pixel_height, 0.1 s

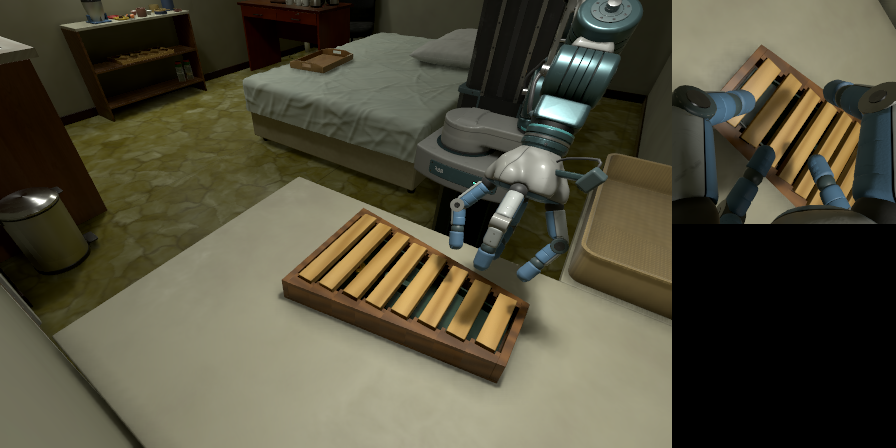R 227 367 382, -35 84 -40, -78 -3 62, 82, tips 0 -50 158, 63 0 159, 0 51 159, -26 0 152. Base. Camera 507, -1 63 78, 100 1 0

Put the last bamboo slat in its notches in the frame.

R488221182497500500573t500458499i530500498m500542499r433500506 B500500500
